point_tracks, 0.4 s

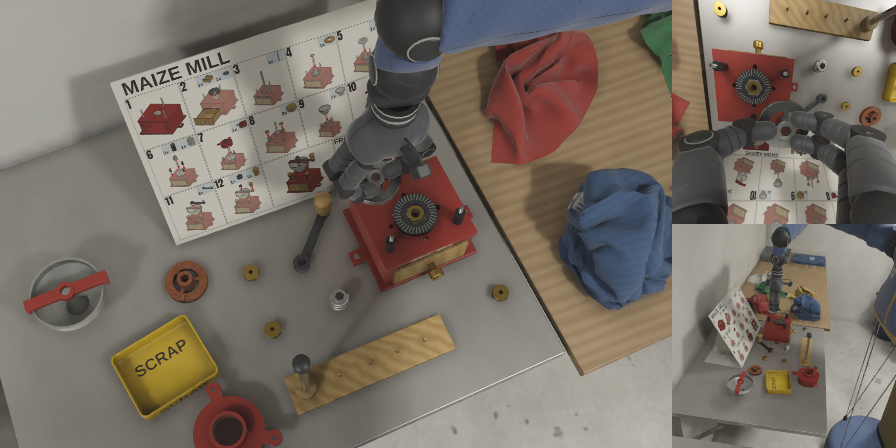R 58 -63 1136, -7 43 90, -90 37 -25, 14, tips 0 -20 158, 15 16 161, -15 18 160. Base. Camera 1213, -1 -40 -92
0: (386.4, 133.6, 1.028)
1: (386.3, 174.5, 1.140)
2: (365.0, 183.1, 1.132)
3: (0.000, -0.020, 0.158)
4: (0.015, 0.016, 0.161)
5: (-0.015, 0.018, 0.160)
base: (0.000, 0.000, 0.000)

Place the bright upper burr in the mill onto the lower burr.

0: (430.8, 150.9, 1.060)
1: (422.6, 191.1, 1.171)
2: (410.3, 195.5, 1.166)
3: (0.000, -0.015, 0.155)
4: (0.015, 0.010, 0.158)
5: (-0.015, 0.014, 0.159)
